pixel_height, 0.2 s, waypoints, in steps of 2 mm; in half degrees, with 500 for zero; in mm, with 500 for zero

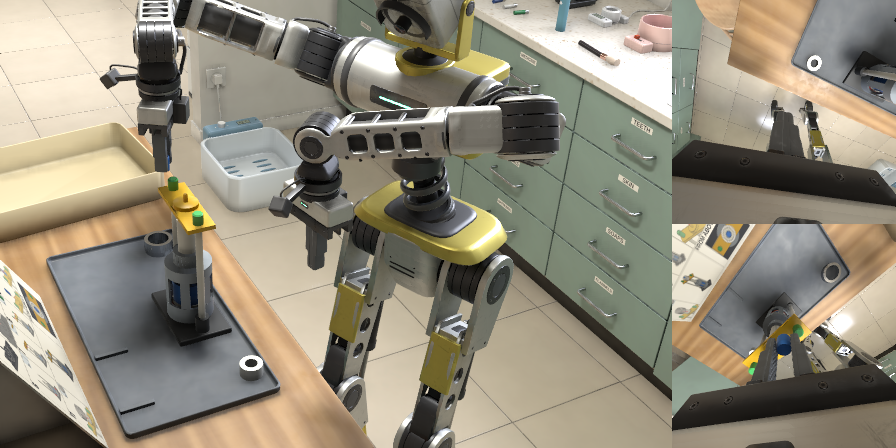R -253 767 1379, 0 100 1, 6 -1 100, 19. L 4 829 1195, 1 100 -1, -62 1 78, 0. Camera 1909, 2 54 84, 100 -4 0

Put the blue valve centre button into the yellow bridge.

R179171567499481499495 L315259540
